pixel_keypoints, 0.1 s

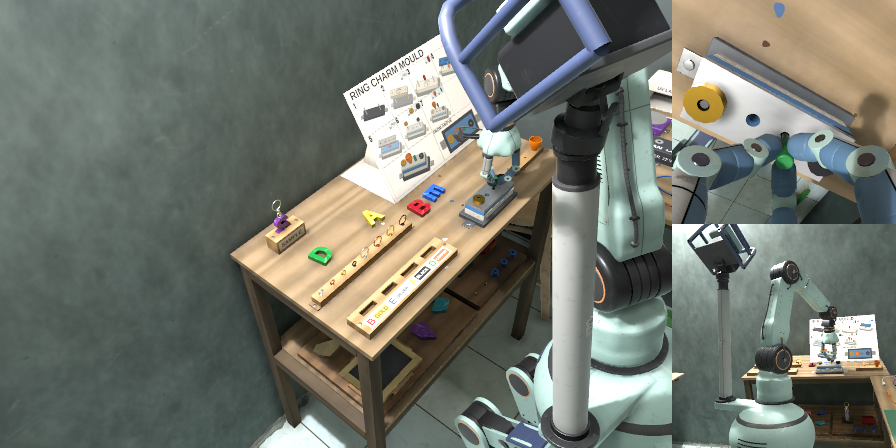R 375 -108 1317, 9 74 67, 69 -53 49, 7, tips 0 -11 146, 10 6 146, -11 6 146. Base. Camera 923, -9 -73 -68

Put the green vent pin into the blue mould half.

R662370503654436504658431501t500507497i491495494m510493495 B500500500
